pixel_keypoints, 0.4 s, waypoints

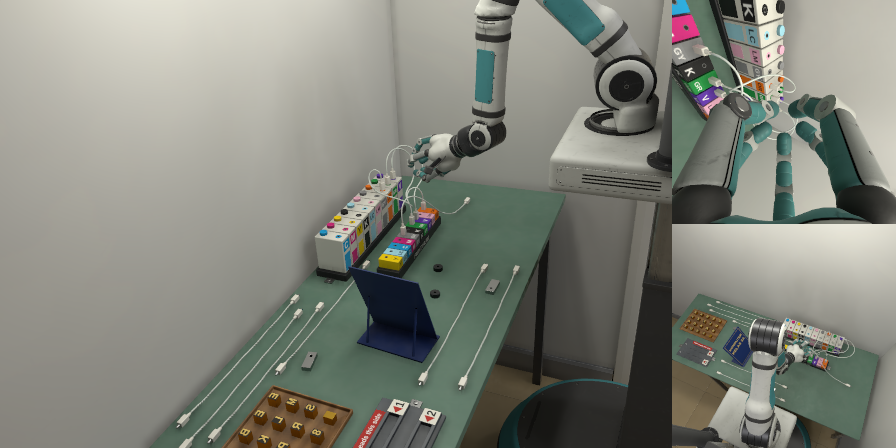R 224 -161 1724, -55 21 81, 16 -92 35, 28, tips 0 -22 146, 21 -7 146, 13 18 146, -13 18 146, -21 -7 146. Base. Camera 1775, -10 -87 -48

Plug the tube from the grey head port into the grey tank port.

R614371502582401505591379508i500500500m500500500r500500500l501500500 B500500500
